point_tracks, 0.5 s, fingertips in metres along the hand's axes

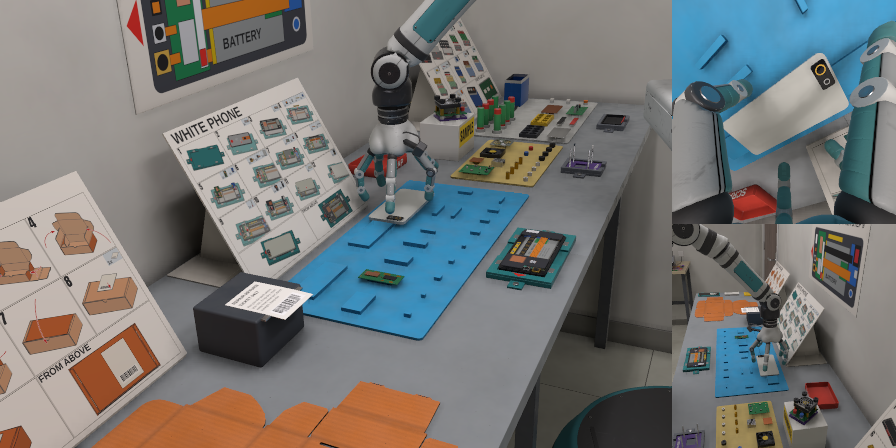R 124 -69 1487, 8 90 44, -88 -14 46, 115, tips 0 -68 146, 113 -37 129, 38 52 147, -37 51 147, -113 -37 129. Base. Camera 576, -6 -92 -39
0: (393.0, 133.2, 1.434)
1: (426.9, 193.4, 1.456)
2: (366.2, 185.3, 1.518)
3 thumb: (0.000, -0.068, 0.146)
4 index: (0.113, -0.037, 0.129)
5 middle: (0.038, 0.052, 0.147)
6 ring: (-0.037, 0.051, 0.147)
7 little: (-0.113, -0.037, 0.129)
base: (0.000, 0.000, 0.000)

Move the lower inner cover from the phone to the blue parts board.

0: (392.8, 131.5, 1.433)
1: (426.3, 191.7, 1.455)
2: (366.5, 183.8, 1.516)
3 thumb: (0.000, -0.065, 0.147)
5 middle: (0.038, 0.053, 0.146)
6 ring: (-0.037, 0.052, 0.147)
